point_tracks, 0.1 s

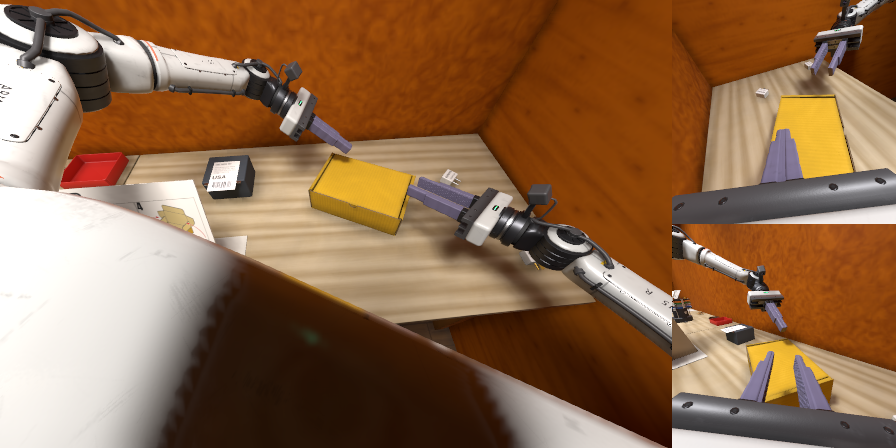R 188 -83 509, -71 -47 53, 71 -50 50, 34. L 26 -205 597, 81 43 40, -18 83 -53, 0. Base. Head 24 57. Camera 1343, 0 -54 -84
0: (471.9, 209.6, 0.446)
1: (411.2, 191.4, 0.495)
2: (423.7, 181.4, 0.522)
10: (306.1, 118.1, 0.549)
11: (344.2, 148.5, 0.592)
12: (345.3, 143.6, 0.603)
base: (0.000, 0.000, 0.000)
head: (0.421, 1.000)

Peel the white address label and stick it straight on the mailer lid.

0: (461.8, 208.5, 0.432)
1: (403.1, 185.1, 0.485)
2: (416.4, 181.7, 0.518)
10: (306.2, 118.1, 0.549)
11: (344.2, 148.5, 0.592)
12: (345.4, 143.6, 0.603)
